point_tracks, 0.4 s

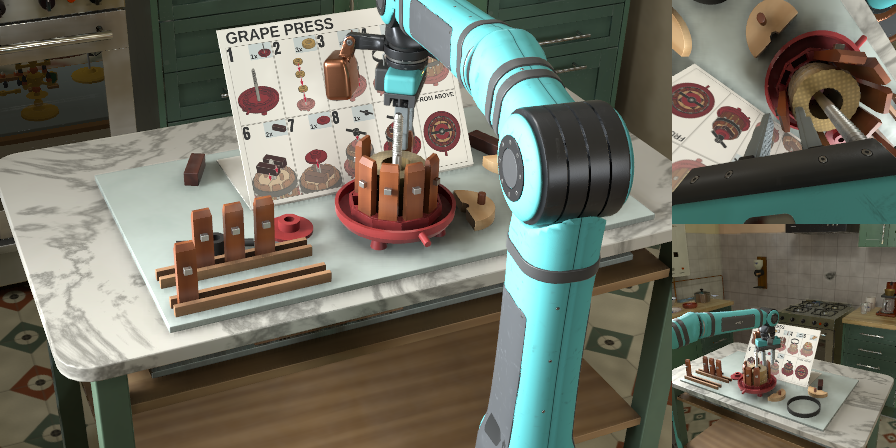R 104 -137 1732, -1 86 52, -22 50 -84, 32. Camera 914, 1 -86 -52
0: (405.8, 62.1, 1.670)
1: (405.3, 127.1, 1.754)
2: (399.5, 141.7, 1.710)

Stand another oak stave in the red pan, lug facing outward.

0: (374.3, 40.8, 1.634)
1: (374.3, 108.2, 1.718)
2: (369.7, 122.8, 1.674)
